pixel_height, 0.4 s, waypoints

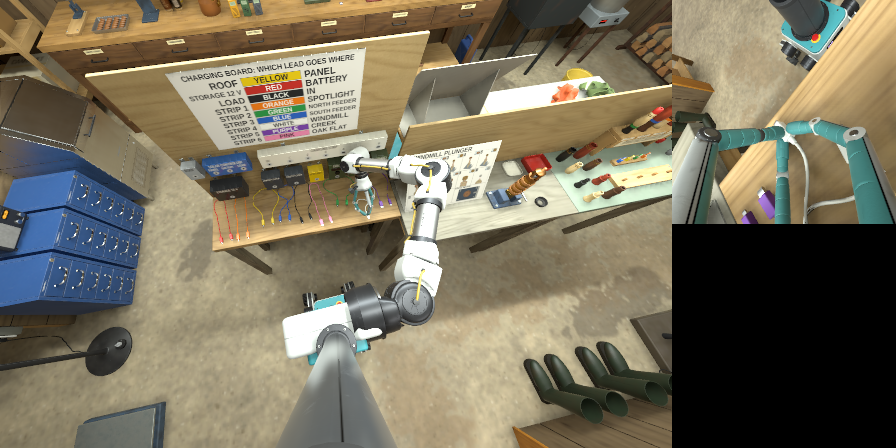R 155 1028 471, 21 81 -55, -28 59 76, 5, tips 0 -6 196, 10 4 198, -10 4 198. Base. Camera 1047, 0 93 37, 100 0 0

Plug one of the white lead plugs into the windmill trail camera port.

R367212031500500500502t500506498i476492490m525492489 B500500500
